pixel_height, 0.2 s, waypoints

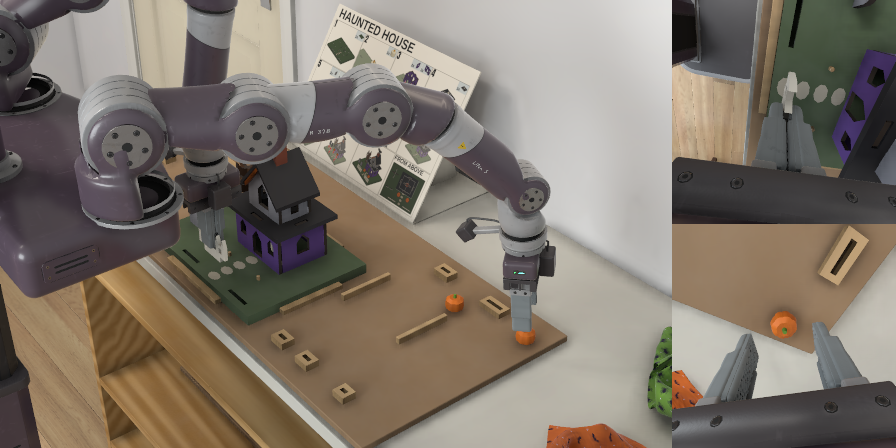R 272 1033 1358, 9 100 3, 26 -5 96, 55. L -219 996 1518, -1 100 1, 80 0 60, 6. Base. Camera 1107, -1 54 84, 100 2 0

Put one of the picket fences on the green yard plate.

R524309074500500500500 L229259095499500500494 B500500500
